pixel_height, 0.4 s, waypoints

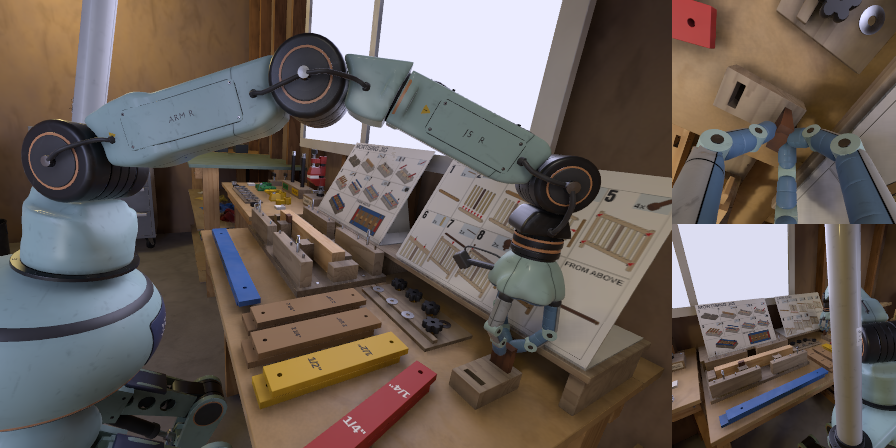R 292 286 398, 0 100 0, 89 0 46, 9, tips 0 -17 146, 7 8 143, -7 8 143. Base. Camera 340, 2 28 96, 100 -8 0

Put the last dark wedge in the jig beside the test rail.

R505316094500500500491t500522488i488485490m512485490 B500500500
